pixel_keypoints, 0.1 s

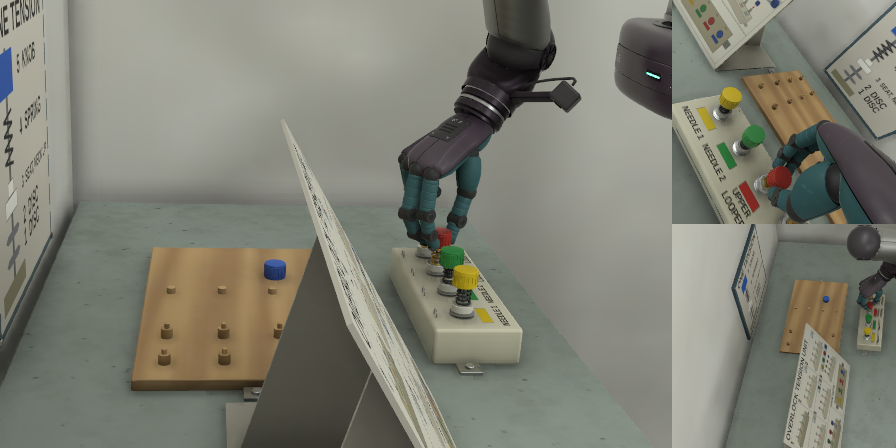R 117 12 1124, -5 95 31, -82 14 -56, 15, tips 14 31 124, 24 62 125, 7 61 125, -10 42 57, -22 41 51. Base. Camera 423, 5 -95 -30

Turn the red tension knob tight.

R612360499611514491593513508t505524491i498489496m499492497r499501499l500500500 B500500500
